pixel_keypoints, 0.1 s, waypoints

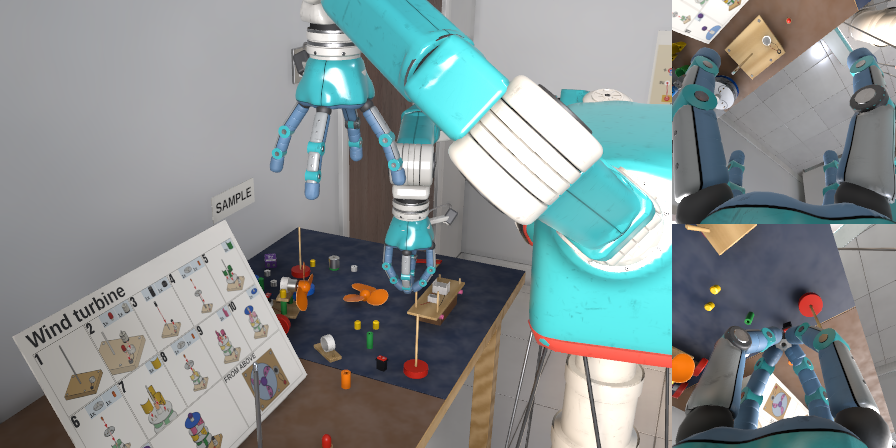R 125 103 1204, 1 93 36, -23 35 -91, 9, tips 0 -12 123, 11 0 123, 0 10 123, -11 0 123. L 0 -62 792, 1 93 37, 34 -35 87, 126, tips 0 73 123, 73 0 123, 0 -73 123, -73 0 123. Base. Camera 689, -1 -93 -37

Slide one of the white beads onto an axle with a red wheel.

R582495457581592457579599463t500508495i487500493m500487493r513500493 L497257500519392500475447500
